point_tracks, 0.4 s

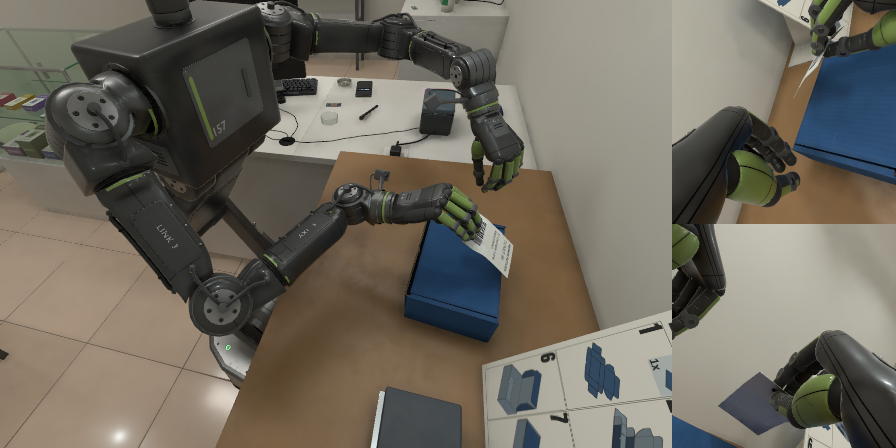R 240 1 588, 85 53 8, 39 -51 -77, 0, tips 15 41 123, 21 53 125, 4 51 125, -13 47 121, -27 50 110. L 310 -85 694, 12 70 70, -40 -61 68, 6, tips 15 -36 125, 21 -57 125, 4 -57 125, -12 -58 122, -28 -60 109. Base. Camera 609, -6 -69 -72
0: (414.7, 187.0, 0.579)
1: (466.8, 226.3, 0.596)
2: (474.8, 220.5, 0.580)
3: (0.015, 0.041, 0.123)
4: (0.021, 0.053, 0.125)
5: (0.004, 0.051, 0.125)
6: (-0.013, 0.047, 0.121)
7: (-0.027, 0.050, 0.110)
10: (496.2, 130.6, 0.610)
11: (479.1, 179.1, 0.703)
12: (487.7, 185.6, 0.685)
13: (0.015, -0.036, 0.125)
14: (0.021, -0.057, 0.125)
15: (0.004, -0.057, 0.125)
16: (-0.012, -0.058, 0.122)
17: (-0.028, -0.060, 0.109)
base: (0.000, 0.000, 0.000)

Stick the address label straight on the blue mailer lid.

0: (404.3, 198.5, 0.606)
1: (454.6, 235.6, 0.622)
2: (461.9, 230.4, 0.607)
3: (0.015, 0.049, 0.121)
4: (0.020, 0.048, 0.123)
5: (0.004, 0.047, 0.123)
10: (496.2, 130.6, 0.610)
11: (479.1, 179.1, 0.702)
12: (487.6, 185.5, 0.685)
15: (0.004, -0.058, 0.125)
